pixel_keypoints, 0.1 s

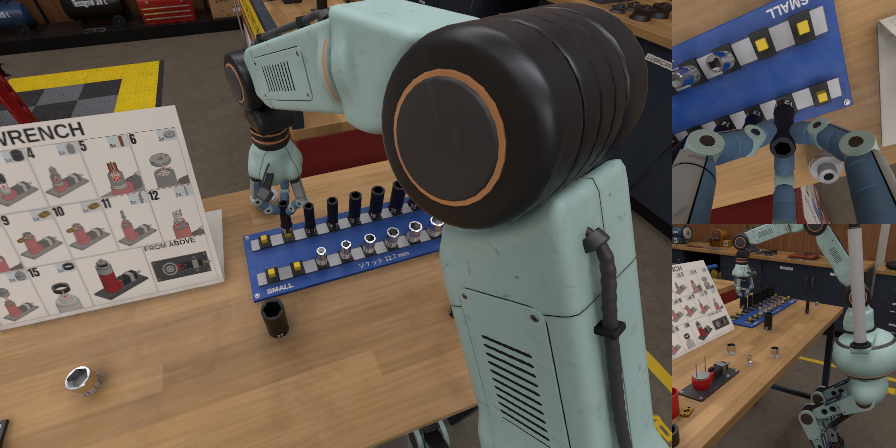R -102 -35 622, 0 66 76, -84 -40 35, 13, tips 0 -15 145, 12 7 144, -13 8 145. Base. Camera 565, 0 -66 -75

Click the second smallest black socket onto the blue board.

R438398526451473528442468520t500518490i478489485m521485485 B500500500
